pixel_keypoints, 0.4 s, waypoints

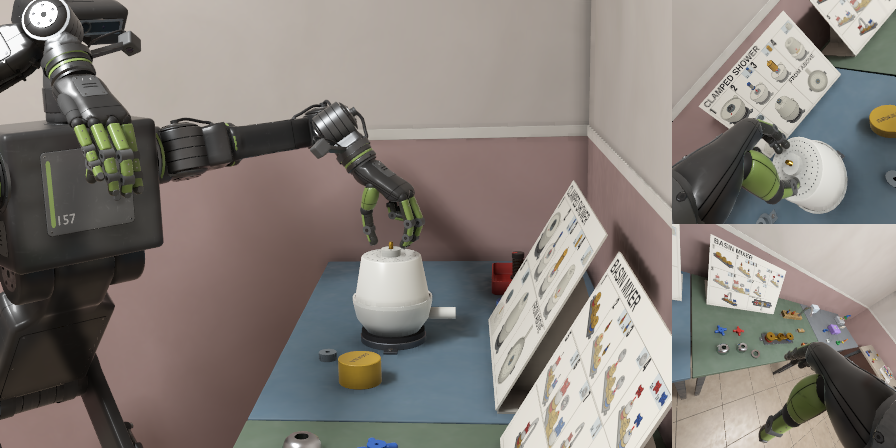R -289 -57 1283, 3 98 22, 63 15 -76, 96, tips 15 -12 123, 21 106 124, 4 106 125, -13 107 122, -28 104 102. L 93 26 1727, 3 98 22, -91 -6 42, 43, tips 15 -17 124, 23 -76 125, 6 -76 125, -10 -40 64, -22 -40 58. Base. Camera 586, -4 -98 -22

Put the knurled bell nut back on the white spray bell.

R268294500257425500298441500 L513412467497517460531516476t500499500m500500500r500500502l501500501 B500500500
